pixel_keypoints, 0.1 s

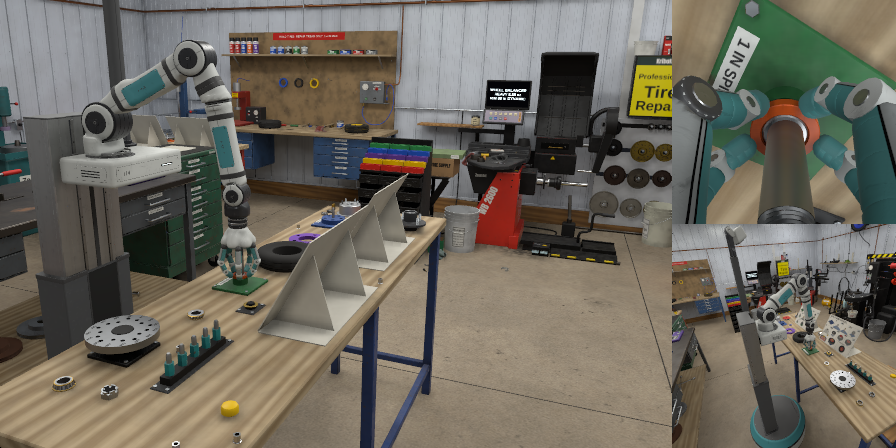R -302 151 1770, -1 96 27, 69 20 -70, 44, tips 0 -30 146, 29 -9 146, 18 24 146, -17 24 146, -27 -9 146. Base. Camera 670, 1 -96 -27

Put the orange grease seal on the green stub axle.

R402517500399568497408574503t500507497i489503495m494491495r507492496l508503497
